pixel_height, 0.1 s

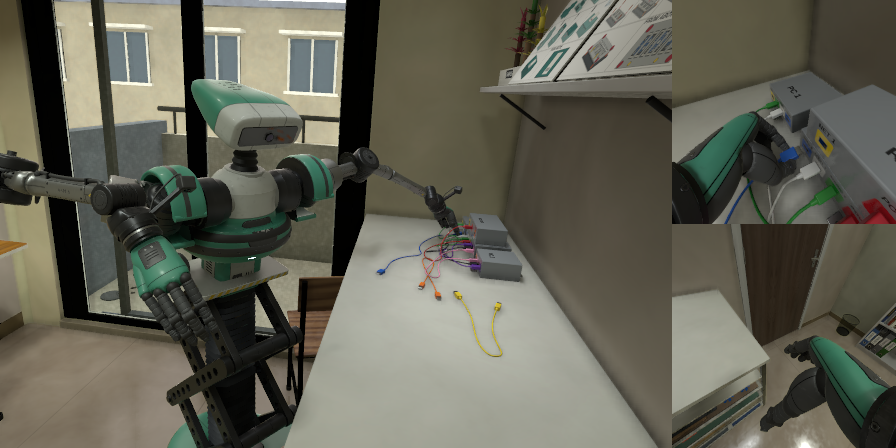R -197 353 648, 42 88 21, 44 1 -90, 96, tips 15 -12 123, 21 106 124, 4 106 125, -13 107 122, -28 104 102. L 521 531 1729, 51 85 -16, -28 -1 -96, 6, tips 16 -32 124, 16 -61 126, 7 -45 63, -10 -43 56, -22 -42 51. Base. Camera 568, 2 29 96, 100 -5 0

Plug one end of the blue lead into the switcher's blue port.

R201310215 L458231037501500506494t501492498i501508498m500500500r500500500l501500500 B500500500
